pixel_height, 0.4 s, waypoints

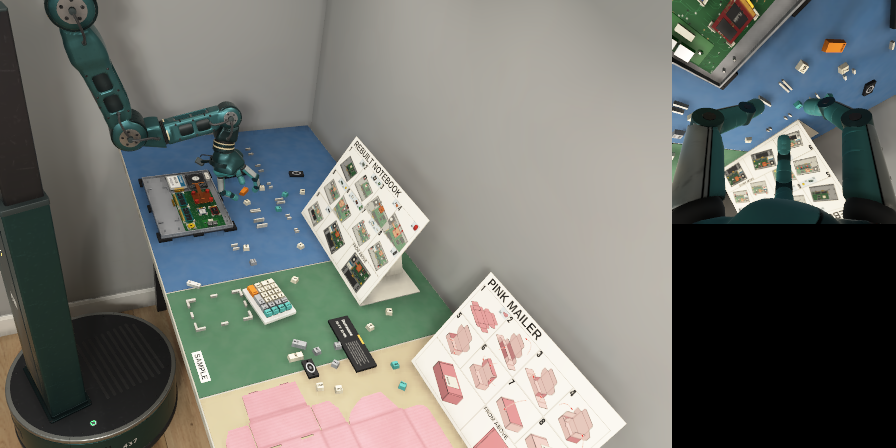R -134 1037 1472, 41 89 20, 61 -43 67, 54, tips 0 -35 153, 31 18 153, -30 17 152. Base. Camera 1139, 8 61 79, 99 -14 0

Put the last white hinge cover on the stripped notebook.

R227204103468457513499t500500500i500500500m500500500
